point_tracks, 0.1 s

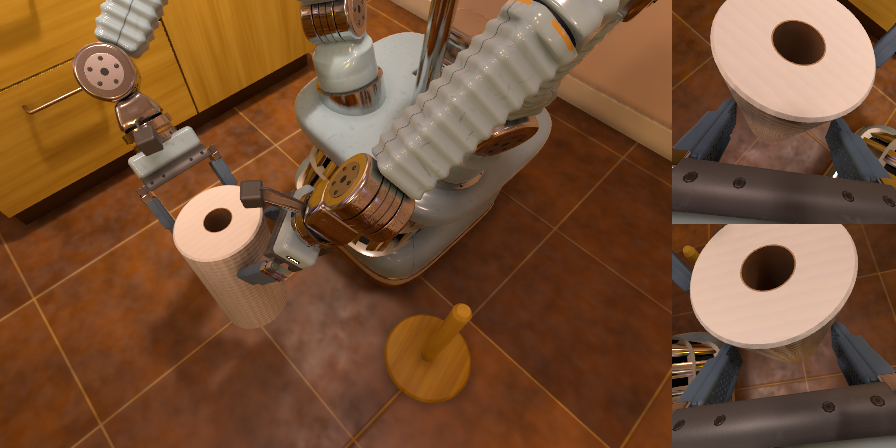R -194 -15 605, 45 81 38, -75 58 -33, 94. L -106 29 575, -63 25 74, 26 -83 50, 94. Camera 1018, 0 -52 -85
0: (158.0, 143.3, 0.559)
1: (238.3, 192.3, 0.624)
2: (174.2, 235.0, 0.586)
10: (310.0, 222.6, 0.487)
11: (274.9, 211.1, 0.604)
12: (247.3, 278.6, 0.547)

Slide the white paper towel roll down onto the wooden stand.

0: (180.4, 141.6, 0.528)
1: (263.9, 190.2, 0.594)
2: (200.9, 238.1, 0.554)
10: (343.5, 216.5, 0.461)
11: (298.4, 206.3, 0.577)
12: (274.9, 277.8, 0.520)
